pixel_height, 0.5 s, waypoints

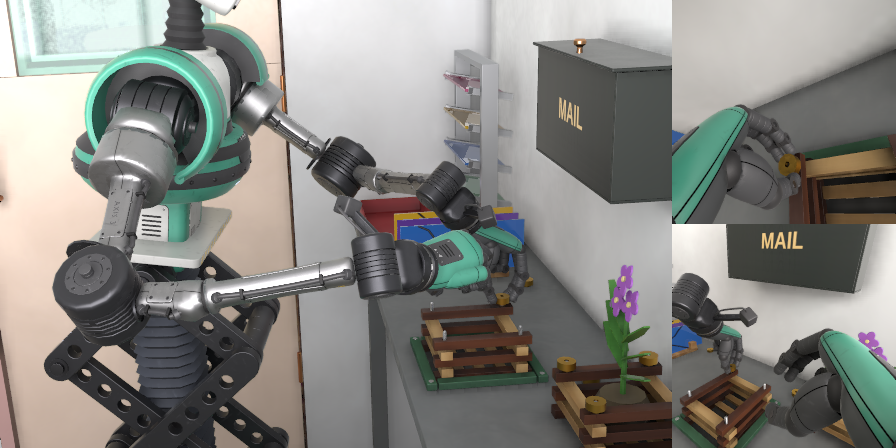R 137 429 1128, 12 71 70, 86 -43 28, 32, tips 15 23 125, 24 71 126, 6 70 125, -10 40 66, -22 39 59. L 247 551 1366, 0 100 0, -91 0 -41, 19, tips 15 -30 124, 23 -64 125, 6 -64 125, -10 -40 64, -21 -39 58. Base. Camera 641, -1 29 96, 100 4 0

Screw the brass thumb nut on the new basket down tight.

R451277212500500500501t500500500i500500500m500500500r500500499l500500500 L501294089500585500484t500493499i499504499m500505498r500500494l501499496 B500500500
